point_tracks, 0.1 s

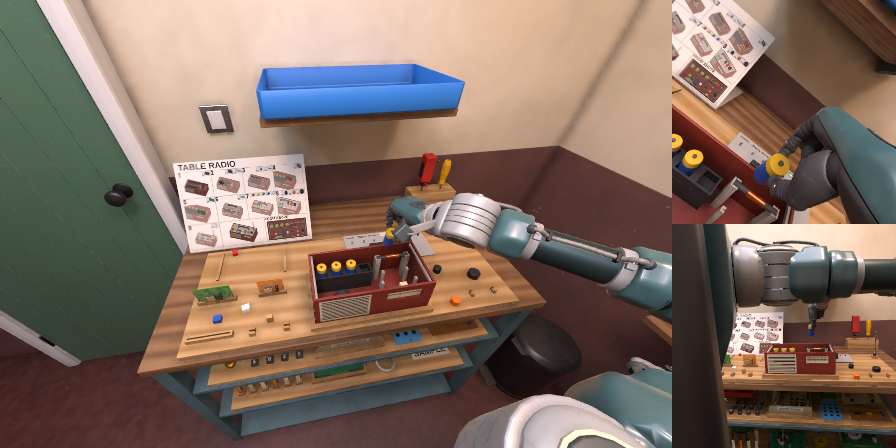R 137 19 600, -13 54 83, -31 -82 49, 11, tips 15 29 124, 15 64 125, 7 45 63, -10 42 57, -22 41 51. Base. Head -31 40. Camera 629, 0 -77 -64
0: (411.2, 200.3, 0.500)
1: (394.7, 236.5, 0.592)
2: (389.4, 225.8, 0.607)
3: (0.015, 0.029, 0.124)
4: (0.015, 0.064, 0.125)
5: (0.007, 0.045, 0.063)
6: (-0.010, 0.042, 0.057)
7: (-0.022, 0.041, 0.051)
base: (0.000, 0.000, 0.000)
head: (-0.532, 0.694)

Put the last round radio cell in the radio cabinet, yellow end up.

0: (392.2, 212.0, 0.526)
1: (375.0, 243.5, 0.618)
2: (370.6, 237.1, 0.626)
3: (0.016, 0.041, 0.121)
4: (0.017, 0.053, 0.122)
6: (-0.011, 0.042, 0.057)
7: (-0.022, 0.042, 0.051)
